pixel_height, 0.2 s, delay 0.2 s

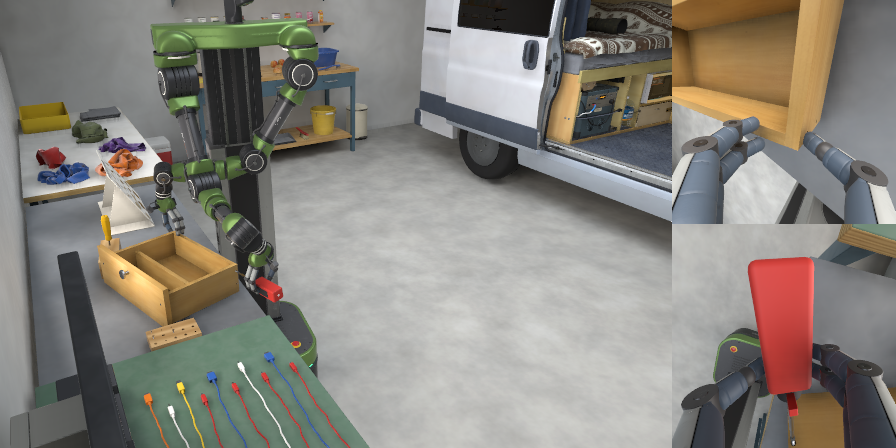R -255 958 1535, -5 100 3, -68 -1 -73, 35, tips 0 -24 143, 12 28 147, -12 28 147. L -637 936 1894, 32 88 -35, -65 47 59, 43, tips 0 29 145, 12 -35 149, -12 -28 147. Base. Camera 1045, 0 43 90, 100 1 0

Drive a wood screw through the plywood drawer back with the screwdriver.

R259284085501500502485t500541476i500463484m500463484 L178235096502499499487t500493499i500506500m500500500 B500500500
